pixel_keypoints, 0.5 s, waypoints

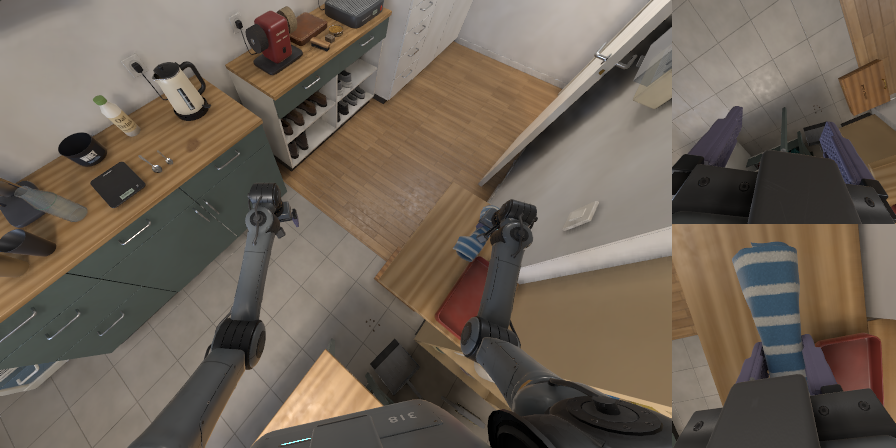R 558 17 830, 23 22 95, 74 59 -31, 42. L -194 3 809, 0 39 92, 98 -16 7, 94. Base. Camera 927, 0 -39 -92

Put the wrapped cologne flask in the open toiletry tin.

R664558443644557447657570446 L437478500461496500430504500 B500500500
